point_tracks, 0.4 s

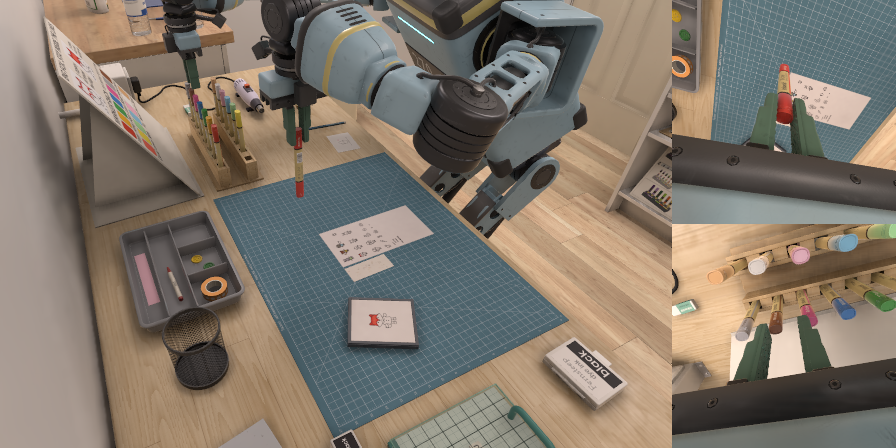R -343 -345 1120, 0 76 65, 45 58 -68, 29. L -69 -158 836, -1 76 65, 85 -34 41, 15. Base. Camera 652, 1 -76 -65
0: (181.5, 27.9, 1.042)
1: (189.7, 75.7, 1.136)
2: (194.7, 83.2, 1.103)
10: (293.6, 69.9, 0.758)
11: (305.3, 132.4, 0.843)
12: (288.1, 137.5, 0.829)
base: (0.000, 0.000, 0.000)

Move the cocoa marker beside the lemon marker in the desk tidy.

0: (180.1, 41.5, 1.067)
1: (188.0, 87.1, 1.162)
2: (192.9, 94.8, 1.129)
10: (293.5, 69.6, 0.758)
11: (301.6, 133.3, 0.840)
12: (291.6, 136.2, 0.832)
